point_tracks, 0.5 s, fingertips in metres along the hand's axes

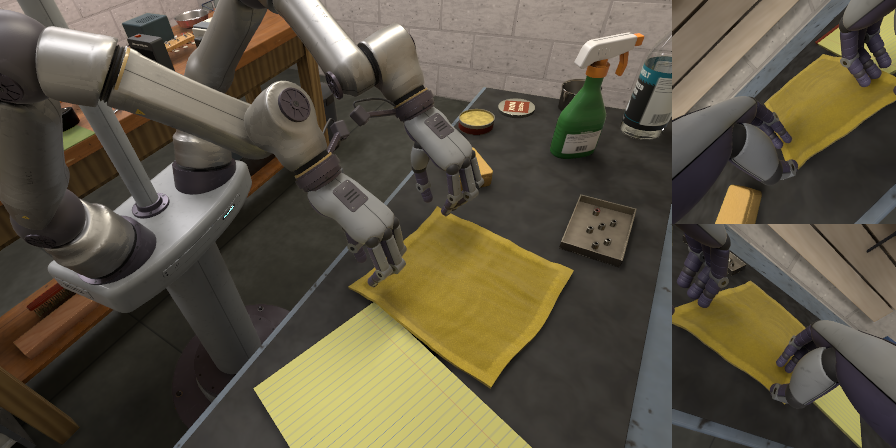R 56 56 621, 13 74 66, 75 36 -55, 28, tips 16 29 137, 24 74 138, 6 73 138, -14 74 134. L 175 -40 699, 13 74 66, -66 -43 61, 28, tips 16 -29 137, 24 -73 138, 6 -74 138, -14 -75 134. Camera 515, -12 -73 -68
0: (365.5, 198.2, 0.541)
1: (359.5, 253.3, 0.634)
2: (384.7, 266.3, 0.608)
3 thumb: (0.016, 0.029, 0.137)
4 index: (0.024, 0.074, 0.138)
5 middle: (0.006, 0.073, 0.138)
6 ring: (-0.014, 0.074, 0.134)
10: (440.0, 137.7, 0.619)
11: (426.2, 193.9, 0.713)
12: (449.0, 205.0, 0.684)
13 thumb: (0.016, -0.029, 0.137)
14 index: (0.024, -0.073, 0.138)
15 middle: (0.006, -0.074, 0.138)
16 ring: (-0.014, -0.075, 0.134)

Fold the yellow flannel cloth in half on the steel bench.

0: (366.2, 217.3, 0.558)
1: (360.2, 268.0, 0.652)
2: (384.6, 281.8, 0.625)
5 middle: (0.005, 0.074, 0.138)
6 ring: (-0.013, 0.074, 0.134)
10: (438.6, 154.2, 0.639)
11: (425.1, 206.7, 0.733)
12: (447.6, 218.0, 0.704)
13 thumb: (0.016, -0.030, 0.137)
15 middle: (0.005, -0.074, 0.138)
